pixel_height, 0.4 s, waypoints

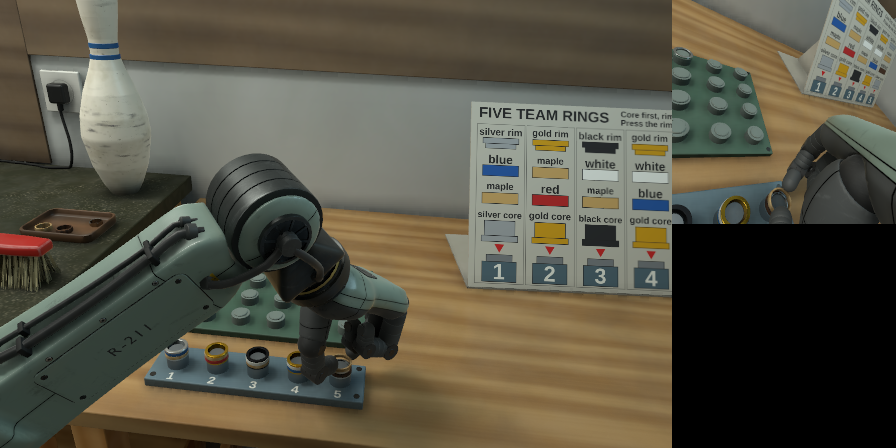R 25 379 433, -1 100 0, 73 1 69, 9, tips 22 35 129, 24 74 131, 8 54 78, -13 50 69. Camera 414, 2 42 91, 100 -4 0

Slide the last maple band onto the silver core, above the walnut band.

R344367034500500500491t500503498i501495498m500500500r500500500
